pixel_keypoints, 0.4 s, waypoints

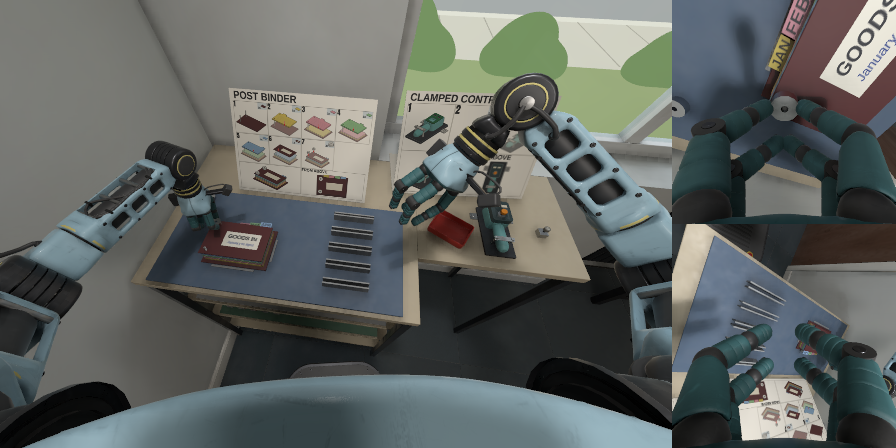R 130 -24 463, -53 63 57, -76 -5 -64, 19, tips 19 -18 131, 19 18 131, -19 18 131, -19 -18 131. L -353 -5 695, -8 56 82, 29 80 -52, 18, tips 19 18 131, 19 -17 131, -19 -6 128, -19 6 128. Base. Camera 650, 0 -54 -84

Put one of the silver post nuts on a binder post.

R622405500574481496564478504t500500500i500500500m500500500r500500500 L358449507373491522380484505t500490497i500518493m500507497r500492496 B500500500
